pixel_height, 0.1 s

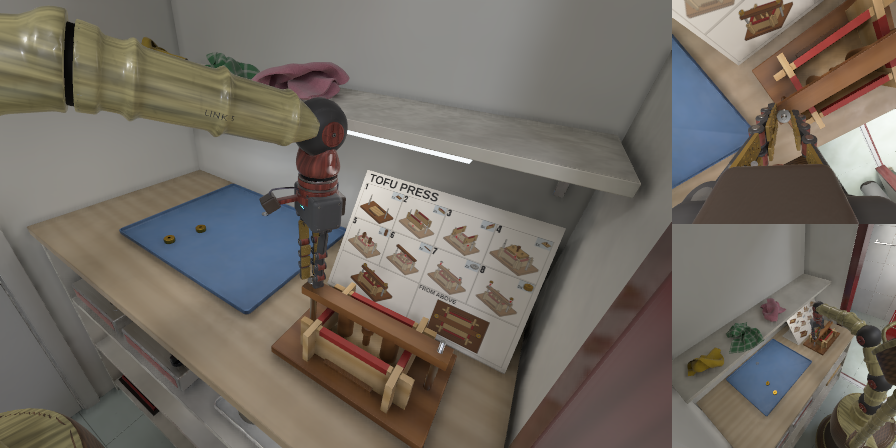R -15 402 470, 0 100 0, 44 0 -90, 22. Base. Camera 554, 3 52 85, 100 -6 0

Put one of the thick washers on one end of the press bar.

R314275143500500500478 B500500500
